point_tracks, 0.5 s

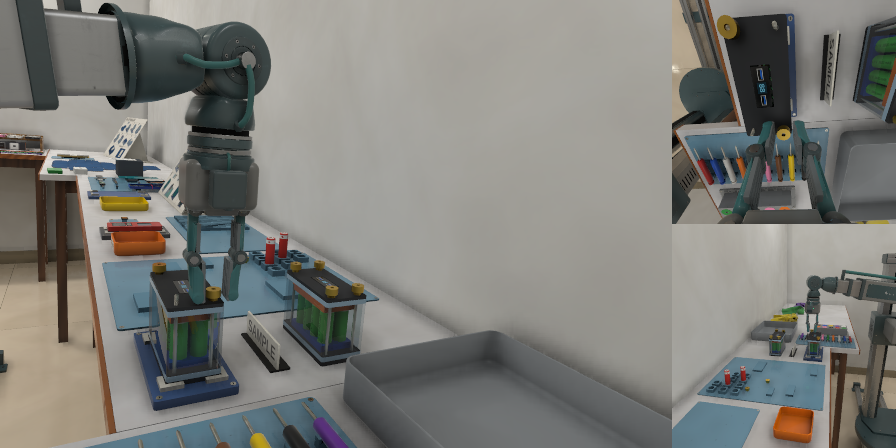R -130 65 494, -9 98 19, 88 -1 47, 22. Base. Camera 1086, 9 -98 -19
0: (218.0, 172.1, 0.472)
1: (192.9, 285.6, 0.484)
2: (232.4, 282.8, 0.504)
base: (0.000, 0.000, 0.000)

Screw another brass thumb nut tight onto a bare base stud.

0: (218.0, 171.9, 0.471)
1: (210.1, 290.8, 0.474)
2: (215.8, 277.8, 0.515)
